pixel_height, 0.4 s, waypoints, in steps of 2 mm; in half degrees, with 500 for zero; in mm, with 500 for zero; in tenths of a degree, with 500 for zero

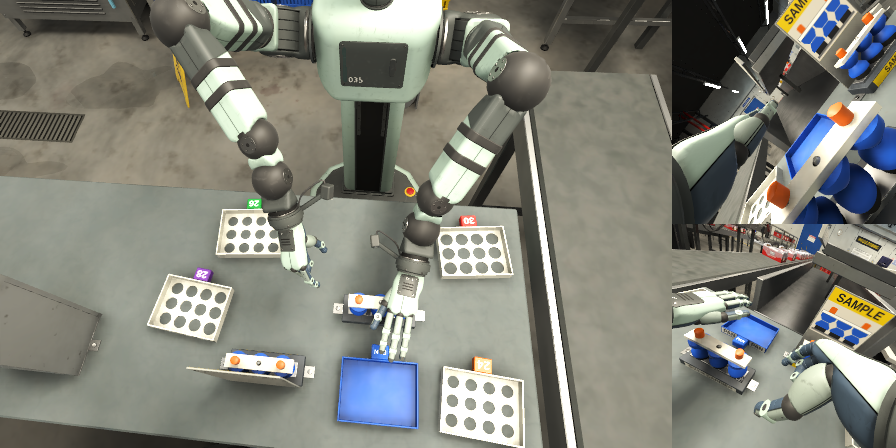R -65 737 263, 44 90 -5, -18 4 -98, 40, tips 13 3 104, 13 75 105, 5 37 62, -9 34 55. L 77 801 161, -12 88 -45, 24 47 85, 25, tips 46 -87 62, 22 -120 82, 3 -129 85, -15 -121 82. Base. Camera 1771, -4 90 43, 100 4 0

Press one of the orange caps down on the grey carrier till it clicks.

R285241526500500500499t500500500i500500500m500500500r500500499 L391324485500500501501t500500500i500500500m500500501r500500500 B500500500
